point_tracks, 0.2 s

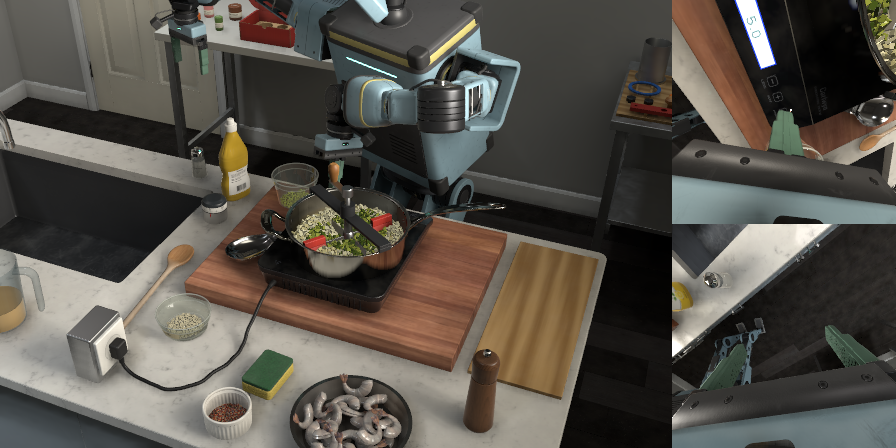R -399 -442 2234, 0 82 57, -70 -40 59, 110. L -4 -96 1951, -11 93 35, -80 13 -59, 0. Base. Camera 1152, 0 -82 -57
0: (185.3, 20.3, 2.166)
1: (204.3, 69.3, 2.196)
2: (176.0, 55.8, 2.272)
10: (339.0, 134.7, 1.909)
11: (330.0, 183.5, 1.945)
12: (336.7, 182.7, 1.957)
base: (0.000, 0.000, 0.000)

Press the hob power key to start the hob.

10: (339.2, 131.9, 1.906)
11: (327.7, 181.1, 1.937)
12: (339.4, 179.7, 1.958)
